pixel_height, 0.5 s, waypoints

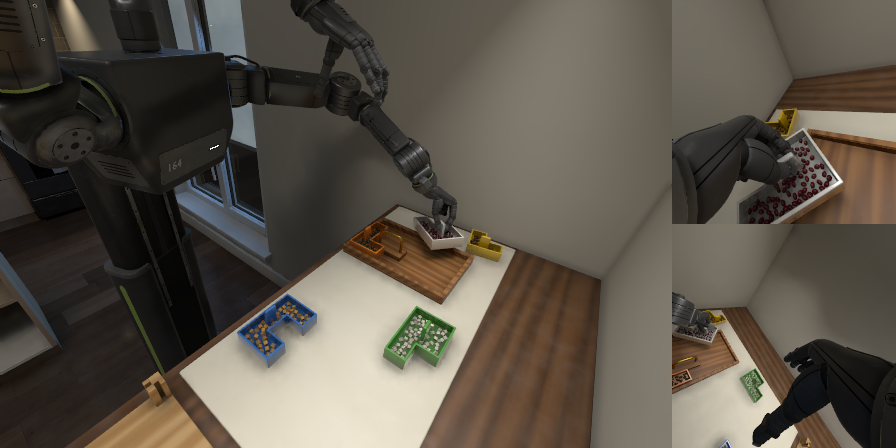R 23 82 501, 0 100 0, 95 0 -32, 81, tips 13 -10 103, 18 89 104, 3 90 105, -11 90 102, -24 88 86. L 304 436 682, 4 96 -27, -99 0 -16, 3, tips 12 -33 105, 20 -48 105, 5 -48 106, -8 -33 51, -16 -31 48. Base. Camera 534, 2 54 84, 100 -4 0

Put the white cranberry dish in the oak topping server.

R347092452 L437244098503575499497t503481492i498508497m499510496r500500500l501500500 B500500500
